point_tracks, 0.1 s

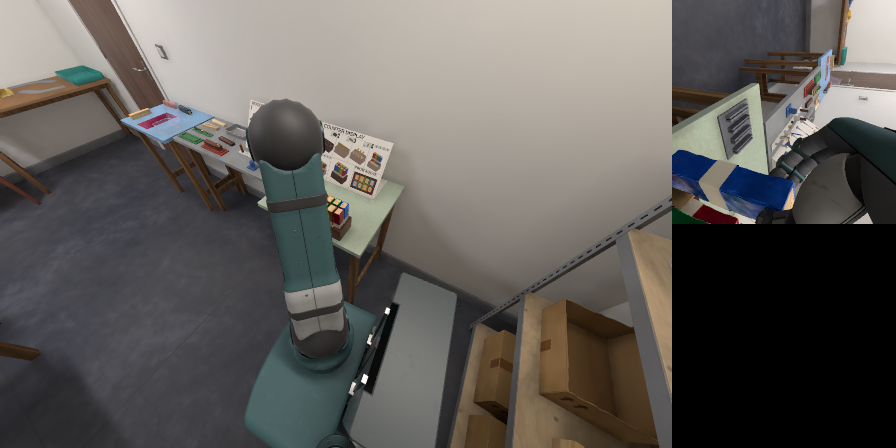R -123 -96 883, 42 -3 91, -85 -36 38, 25, tips 15 26 124, 24 67 125, 6 67 125. Base. Head -64 50. Camera 855, 0 -64 -77
0: (284.8, 196.1, 0.774)
1: (308.4, 200.4, 0.875)
2: (299.2, 196.7, 0.892)
3: (0.015, 0.026, 0.124)
4: (0.024, 0.067, 0.125)
5: (0.006, 0.067, 0.125)
base: (0.000, 0.000, 0.000)
head: (-1.117, 0.874)

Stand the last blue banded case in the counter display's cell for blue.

0: (290.4, 187.8, 0.800)
1: (311.7, 193.6, 0.901)
2: (305.9, 191.0, 0.914)
3: (0.016, 0.041, 0.120)
4: (0.023, 0.059, 0.123)
5: (0.006, 0.059, 0.122)
base: (0.000, 0.000, -0.001)
